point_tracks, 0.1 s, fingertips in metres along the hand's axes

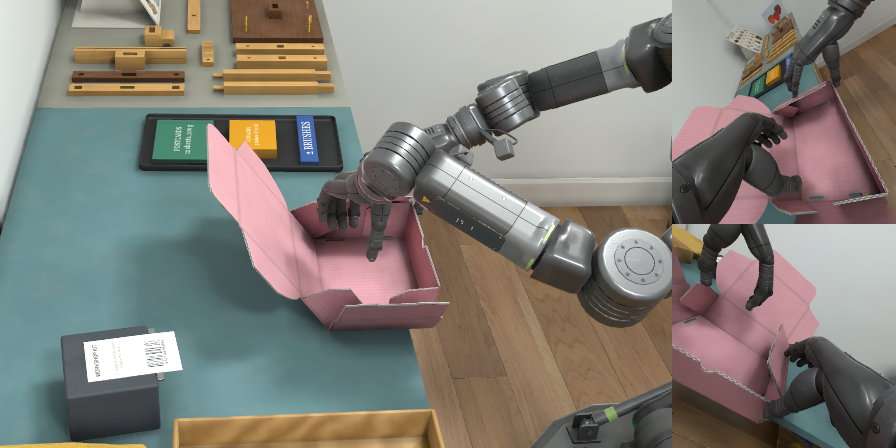R 88 -40 1629, -38 80 45, -91 -25 -32, 85, tips 15 0 126, 20 101 125, 4 99 125, -12 96 122, -28 96 107. L 35 17 1471, -8 81 58, 38 57 -73, 61, tips 15 -9 125, 21 -85 125, 4 -85 125, -13 -85 122, -28 -87 109. Base. Camera 1722, 5 -83 -55
0: (424.0, 132.7, 1.575)
1: (421.5, 206.4, 1.646)
2: (361.1, 188.7, 1.612)
3 thumb: (0.015, 0.000, 0.126)
4 index: (0.020, 0.101, 0.125)
5 middle: (0.004, 0.099, 0.125)
6 ring: (-0.012, 0.096, 0.122)
7 little: (-0.028, 0.096, 0.107)
10: (368.8, 163.1, 1.401)
11: (371.6, 251.5, 1.442)
12: (348.7, 218.6, 1.501)
13 thumb: (0.015, -0.009, 0.125)
14 index: (0.021, -0.085, 0.125)
15 middle: (0.004, -0.085, 0.125)
16 ring: (-0.013, -0.085, 0.122)
17 little: (-0.028, -0.087, 0.109)
base: (0.000, 0.000, 0.000)

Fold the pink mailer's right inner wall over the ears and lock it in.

0: (423.6, 134.4, 1.576)
1: (421.0, 207.7, 1.647)
2: (362.1, 191.1, 1.614)
3 thumb: (0.015, 0.001, 0.126)
4 index: (0.021, 0.097, 0.126)
10: (367.0, 154.3, 1.379)
11: (373.2, 244.4, 1.423)
12: (338.9, 208.7, 1.479)
13 thumb: (0.015, -0.003, 0.125)
14 index: (0.021, -0.090, 0.125)
15 middle: (0.004, -0.090, 0.125)
16 ring: (-0.013, -0.090, 0.122)
17 little: (-0.027, -0.090, 0.109)
